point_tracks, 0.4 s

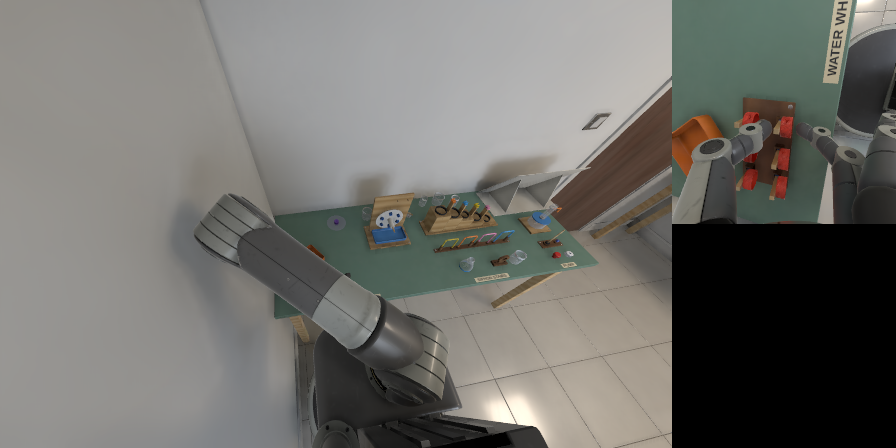R -24 278 984, 14 40 91, 18 89 -42, 32, tips 0 -29 176, 30 123 159, 0 27 178, -30 125 157. Base. Camera 998, 0 -62 -79
0: (324.6, 281.8, 0.875)
1: (328.5, 280.4, 0.995)
2: (330.5, 292.3, 0.973)
3: (0.000, -0.029, 0.176)
4: (0.030, 0.123, 0.159)
5: (0.000, 0.027, 0.178)
6: (-0.030, 0.125, 0.157)
base: (0.000, 0.000, 0.000)

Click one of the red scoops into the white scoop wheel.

0: (324.6, 281.9, 0.878)
1: (328.6, 281.7, 0.996)
2: (330.2, 291.0, 0.979)
3: (0.000, -0.024, 0.176)
4: (0.030, 0.125, 0.156)
5: (0.000, 0.021, 0.178)
